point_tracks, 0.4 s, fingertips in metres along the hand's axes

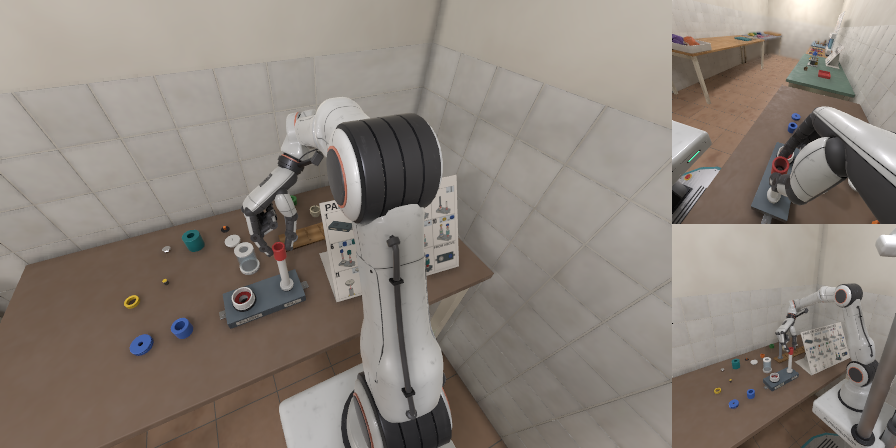R -147 56 682, 16 92 36, -93 27 -27, 14, tips 22 41 176, 22 88 178, 10 64 89, -14 61 79, -31 59 72. Base. Camera 737, 0 -70 -71
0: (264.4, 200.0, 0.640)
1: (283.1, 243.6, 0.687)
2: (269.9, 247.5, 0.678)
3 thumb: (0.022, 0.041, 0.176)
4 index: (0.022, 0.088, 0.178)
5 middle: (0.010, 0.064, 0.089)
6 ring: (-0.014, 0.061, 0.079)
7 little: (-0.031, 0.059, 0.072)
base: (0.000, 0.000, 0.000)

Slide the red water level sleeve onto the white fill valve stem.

0: (268.2, 215.3, 0.675)
1: (283.2, 256.5, 0.721)
2: (275.8, 258.8, 0.715)
3 thumb: (0.023, 0.052, 0.174)
4 index: (0.024, 0.077, 0.175)
5 middle: (0.010, 0.064, 0.088)
7 little: (-0.030, 0.059, 0.073)
